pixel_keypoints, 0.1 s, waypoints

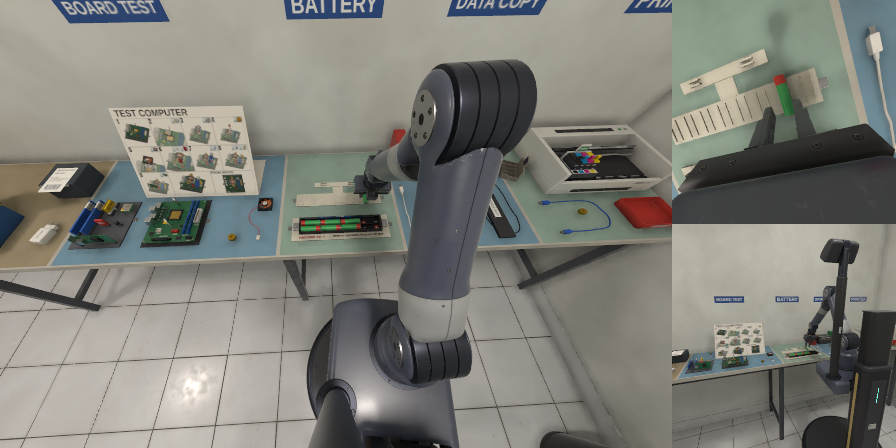R 108 -105 804, -4 17 99, 100 1 4, 28. Base. Head 5 58. Camera 1480, 0 -53 -85

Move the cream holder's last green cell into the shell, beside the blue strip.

R537437502524454502537454502 B500500500
